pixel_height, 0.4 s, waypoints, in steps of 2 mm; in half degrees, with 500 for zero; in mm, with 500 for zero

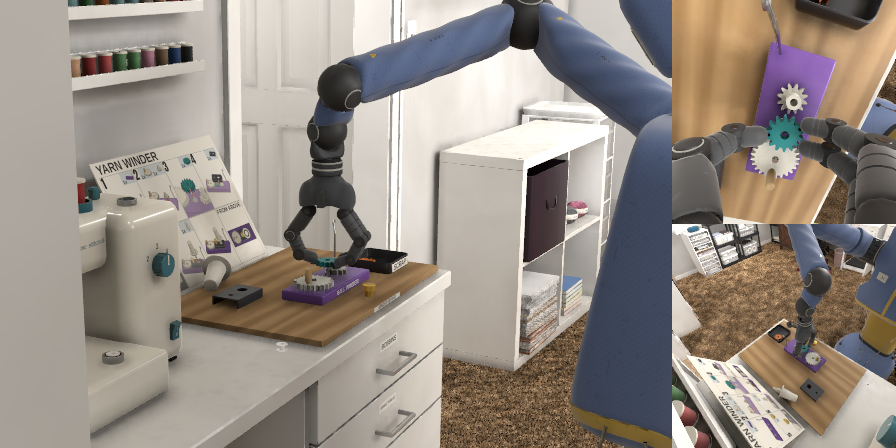R -15 577 2065, 0 100 0, 96 0 -27, 37, tips 0 -31 158, 15 28 160, -15 29 160. Camera 1426, 0 23 97, 100 0 0

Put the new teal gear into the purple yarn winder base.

R326268419500500500486t500503499i500497499m500497499
